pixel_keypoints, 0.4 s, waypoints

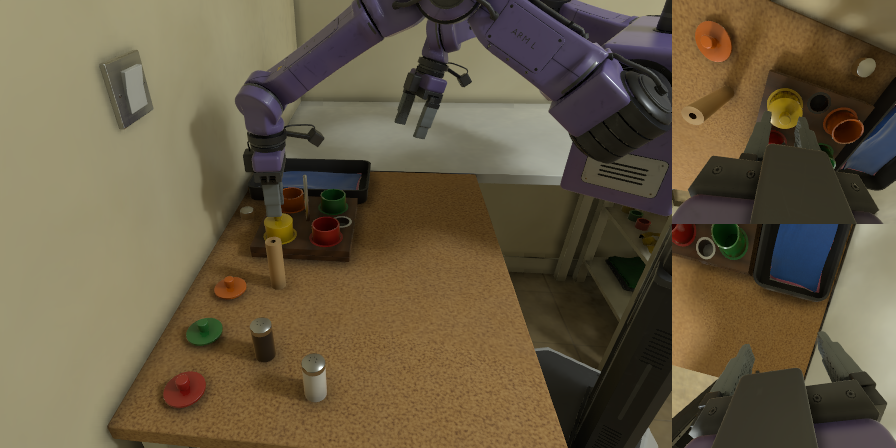R 178 -235 1025, -27 85 44, -31 -51 80, 92. L -120 -38 846, 2 84 55, -2 -55 84, 36. Base. Camera 532, -3 -84 -55

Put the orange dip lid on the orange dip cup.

R591277500 L419375434427454441420478438 B500500499
